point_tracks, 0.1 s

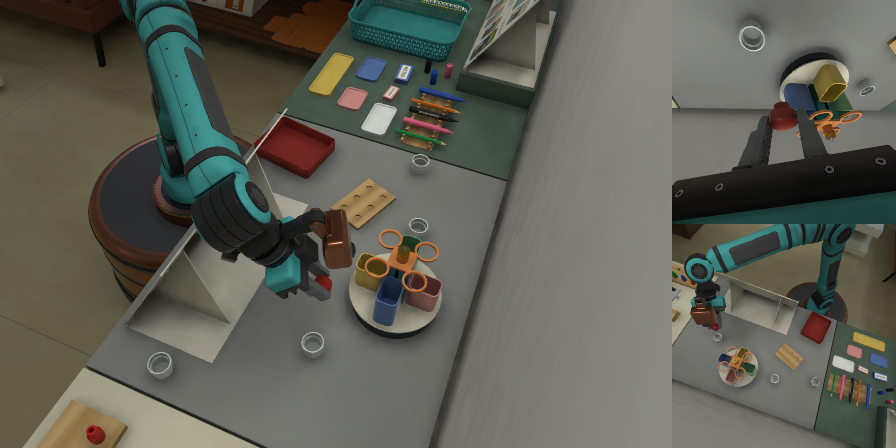R -23 96 877, 52 49 70, -5 -80 60, 31. Base. Camera 932, 3 -63 -78
0: (276.6, 248.3, 0.793)
1: (321.1, 296.0, 0.861)
2: (320.0, 269.1, 0.892)
base: (0.000, 0.000, 0.000)

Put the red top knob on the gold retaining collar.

0: (322.1, 212.3, 0.801)
1: (361.7, 258.1, 0.874)
2: (361.7, 248.0, 0.887)
